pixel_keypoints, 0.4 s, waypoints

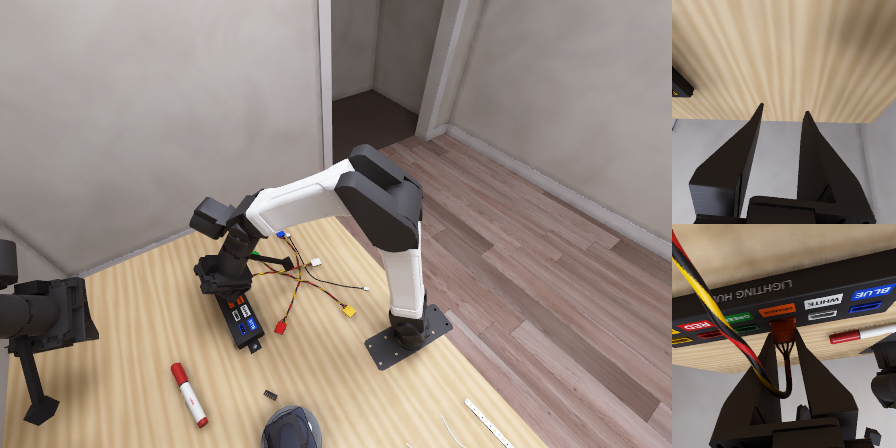R -235 161 658, -51 77 38, 54 63 -56, 20. L -446 202 512, -15 27 95, -95 21 -21, 38. Camera 1444, 0 -67 -74

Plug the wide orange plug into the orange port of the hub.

R413547496393598498398613506 L187684500229677501263664499
